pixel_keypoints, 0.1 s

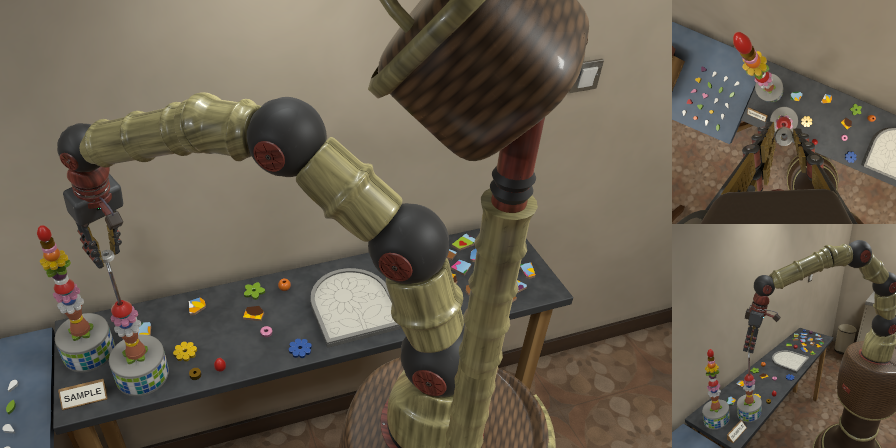R -463 52 1351, -13 65 75, 73 -44 51, 29. Base. Camera 2047, -1 -77 -64

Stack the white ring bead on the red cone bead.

R262480502261546504278532500 B500500500
